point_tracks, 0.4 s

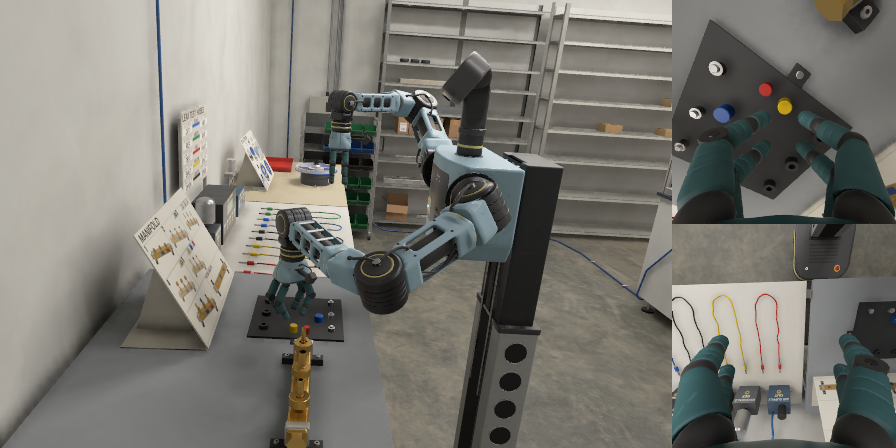R 6 -150 1607, -6 95 30, 0 30 -95, 112, tips 19 -66 131, 19 66 131, -19 66 131, -19 -66 131. L -111 206 1264, -7 95 30, -80 13 -58, 28, tips 19 22 131, 19 -22 131, -19 -22 131, -19 22 131. Base. Camera 639, 7 -95 -30
0: (339.5, 134.9, 1.571)
1: (336.7, 169.8, 1.670)
2: (336.9, 178.8, 1.544)
3: (0.019, -0.066, 0.131)
4: (0.019, 0.066, 0.131)
5: (-0.019, 0.066, 0.131)
6: (-0.019, -0.066, 0.131)
10: (291.2, 262.3, 1.228)
11: (280.7, 310.6, 1.250)
12: (297.5, 306.2, 1.278)
13: (0.019, 0.022, 0.131)
14: (0.019, -0.022, 0.131)
15: (-0.019, -0.022, 0.131)
16: (-0.019, 0.022, 0.131)
base: (0.000, 0.000, 0.000)

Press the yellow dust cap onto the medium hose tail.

0: (339.4, 135.0, 1.571)
1: (336.7, 169.8, 1.670)
2: (336.9, 178.9, 1.544)
10: (290.6, 270.7, 1.233)
11: (280.2, 318.7, 1.256)
12: (296.9, 314.1, 1.283)
